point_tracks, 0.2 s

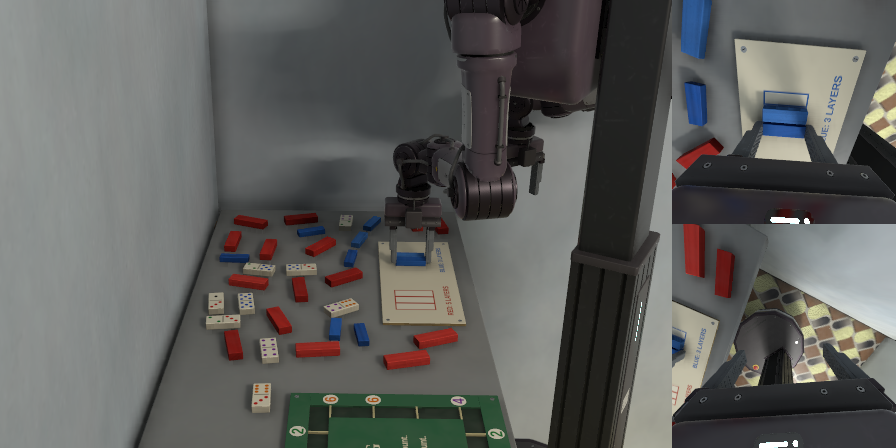R 377 -65 1863, 0 91 41, 87 -20 45, 110. L 152 66 1772, -1 94 35, 100 2 -3, 59. Base. Camera 813, 0 -91 -41
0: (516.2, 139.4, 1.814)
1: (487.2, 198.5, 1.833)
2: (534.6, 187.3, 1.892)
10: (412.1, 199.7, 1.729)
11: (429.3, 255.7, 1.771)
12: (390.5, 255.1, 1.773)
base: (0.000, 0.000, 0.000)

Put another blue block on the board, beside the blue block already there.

0: (516.2, 139.4, 1.814)
1: (487.2, 198.5, 1.834)
2: (534.5, 187.2, 1.892)
10: (411.9, 200.2, 1.730)
11: (433.0, 256.3, 1.772)
12: (386.4, 255.5, 1.774)
